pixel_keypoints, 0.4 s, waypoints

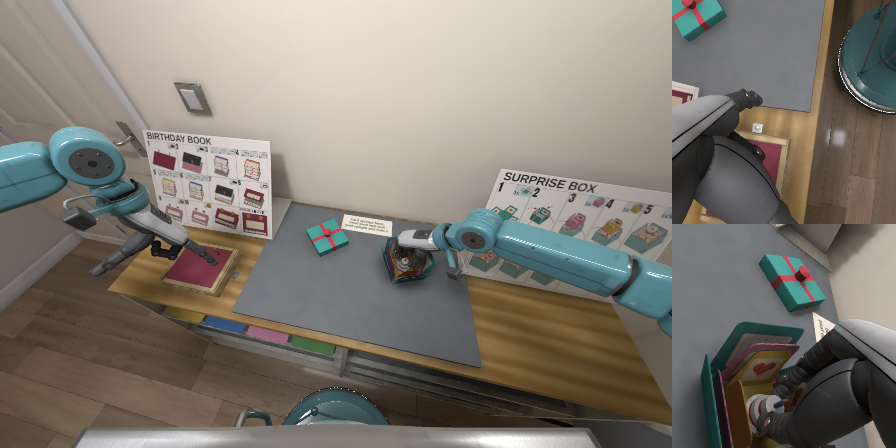R 192 101 622, 2 65 76, -79 -46 41, 6, tips 16 32 124, 15 61 126, 7 45 63. L -349 89 434, -45 85 29, -66 -9 -75, 96, tips 17 31 114, 27 -143 97, 5 -40 64. Base. Head 0 50. Camera 595, 0 -64 -77

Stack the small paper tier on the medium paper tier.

R578513500t500499500m500500500 L334488500281570505352564495t500501500i500500500m500500500 B500500500
